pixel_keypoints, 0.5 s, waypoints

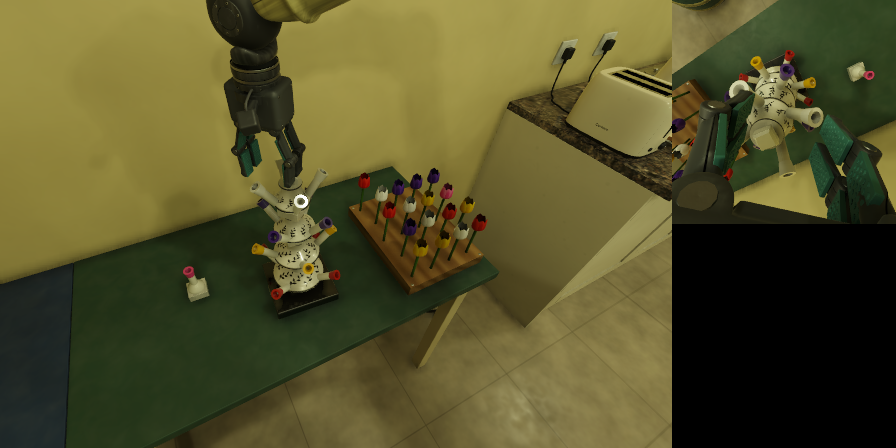R -109 -97 553, -2 67 74, -94 -26 21, 66. Base. Camera 706, 3 -69 -72

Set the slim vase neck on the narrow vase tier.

R366410472413492503363486475
